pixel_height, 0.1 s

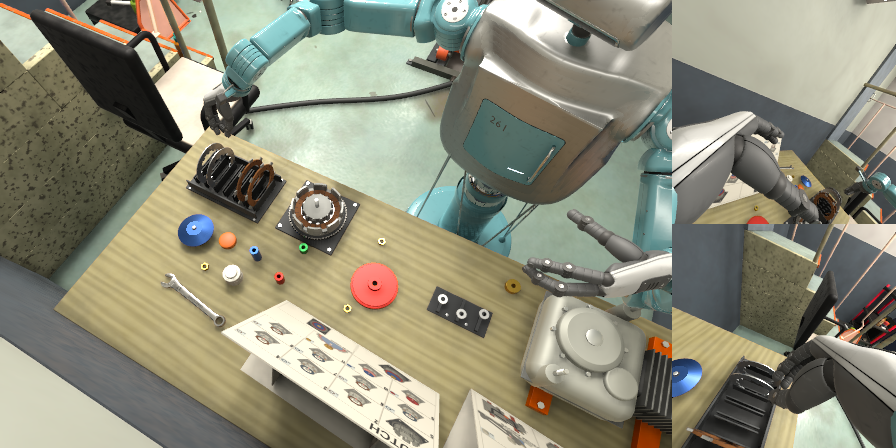R -290 776 651, -4 94 -34, -80 17 57, 11, tips 15 34 124, 24 60 125, 6 60 125. L 313 513 227, -70 26 67, 70 7 71, 96, tips 15 12 123, 21 -106 124, 4 -106 125. Base. Camera 977, -1 90 44, 100 1 0

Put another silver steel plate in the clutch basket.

R210129186505491512501t500500500i500500500m500500500 L555240464 B500500500
